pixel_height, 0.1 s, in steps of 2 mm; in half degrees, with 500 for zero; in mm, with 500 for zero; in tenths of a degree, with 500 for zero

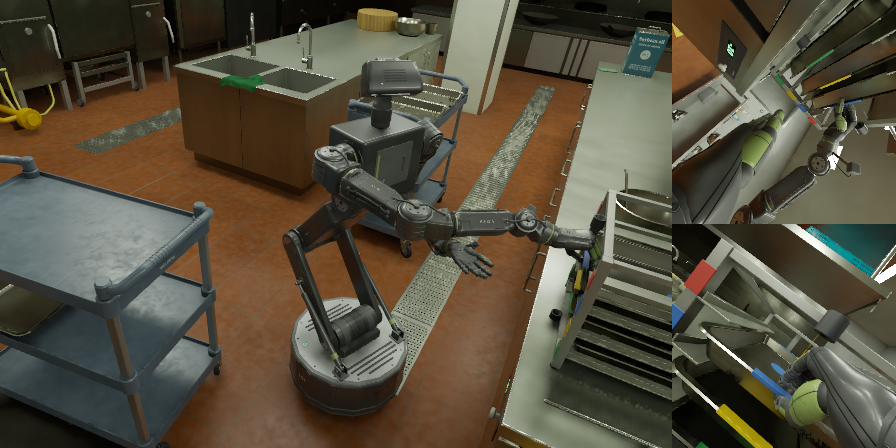R 749 725 996, 61 77 -16, 74 -63 -22, 0, tips 16 38 123, 20 52 123, 4 48 124, -12 47 121, -28 50 109. L 515 819 1184, 8 -91 -40, -20 -41 89, 30, tips 55 -104 74, 27 -144 97, 4 -154 102, -17 -142 101, -40 -124 84. Base. Camera 1762, 4 55 84, 100 -7 0

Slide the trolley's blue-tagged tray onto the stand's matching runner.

R591261519500500501501t500532484i498474484m502484488r500499499l500500500 L478243471500500500499t501500500i500500500m500500500r499498497 B500500500
